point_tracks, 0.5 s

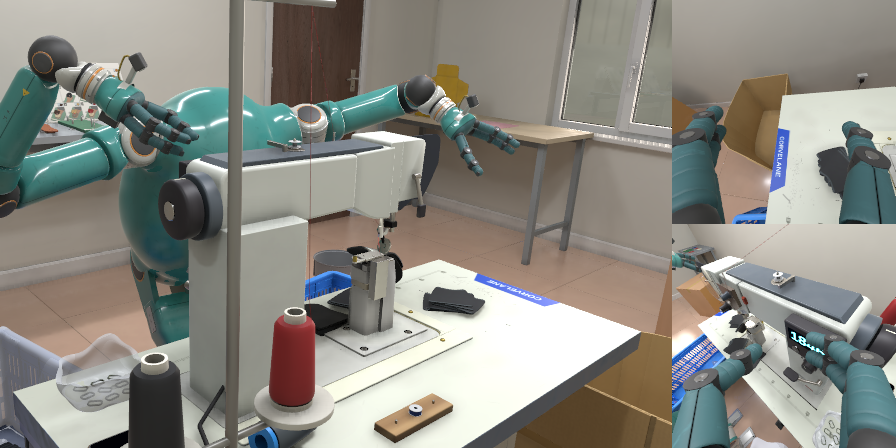R -248 -140 1062, 85 51 13, -6 34 -94, 48, tips 0 -33 146, 12 32 147, -12 32 147. L 356 -149 1464, 68 69 -26, -67 42 -61, 126, tips 0 75 145, 12 -74 147, -12 -74 147. Base. Camera 586, 6 -96 -29
0: (116.7, 97.2, 1.046)
1: (188.2, 132.6, 1.094)
2: (176.5, 141.9, 1.030)
3: (0.000, -0.033, 0.146)
4: (0.012, 0.032, 0.147)
5: (-0.012, 0.032, 0.147)
10: (455.1, 121.6, 1.495)
11: (476.4, 168.6, 1.420)
12: (510.2, 145.0, 1.509)
13: (0.000, 0.075, 0.145)
14: (0.012, -0.074, 0.147)
15: (-0.012, -0.074, 0.147)
base: (0.000, 0.000, 0.000)

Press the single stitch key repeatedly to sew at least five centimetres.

0: (99.7, 147.5, 1.036)
1: (173.9, 181.4, 1.071)
2: (150.1, 202.1, 1.011)
3: (0.000, -0.036, 0.146)
4: (0.012, 0.035, 0.147)
5: (-0.012, 0.035, 0.147)
10: (455.1, 121.6, 1.495)
11: (476.4, 168.8, 1.419)
12: (510.2, 145.0, 1.509)
